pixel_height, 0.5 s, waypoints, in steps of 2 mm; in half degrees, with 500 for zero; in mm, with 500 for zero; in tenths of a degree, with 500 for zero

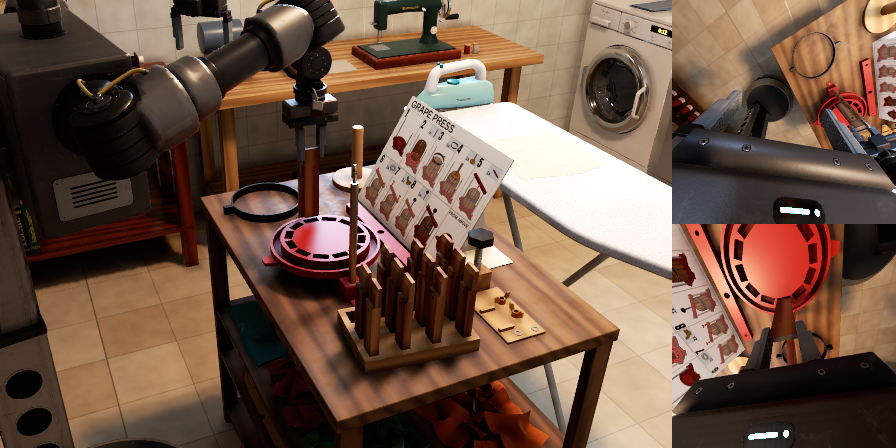R -49 640 1423, 0 100 0, -91 0 -42, 33. L -298 462 1615, 0 100 0, 96 0 -29, 110. Base. Camera 1681, 0 50 87, 100 -1 0

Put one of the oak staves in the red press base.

R310158515500500500468 L203045610 B500500500
